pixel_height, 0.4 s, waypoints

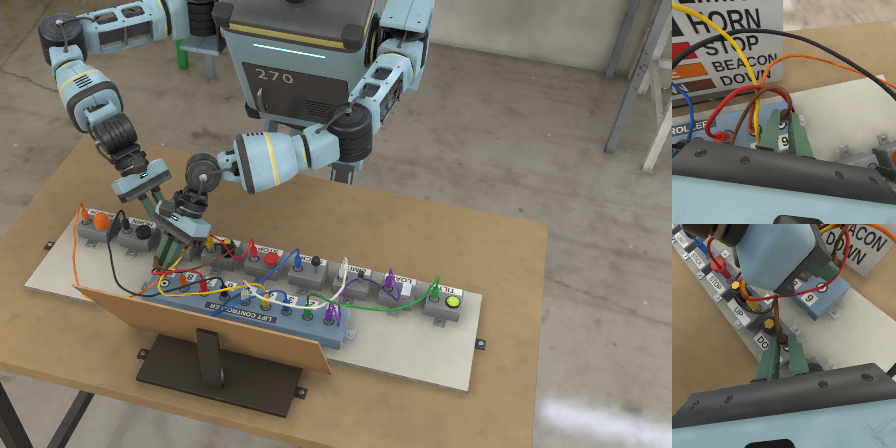R -322 1134 1129, 47 77 -44, -70 2 -71, 13. L -304 1135 1002, -39 77 -50, -77 2 63, 13. Base. Camera 1234, 3 71 71, 100 -4 0

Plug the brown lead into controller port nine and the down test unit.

R163220100500500500487 L161266098499500501487 B500500500
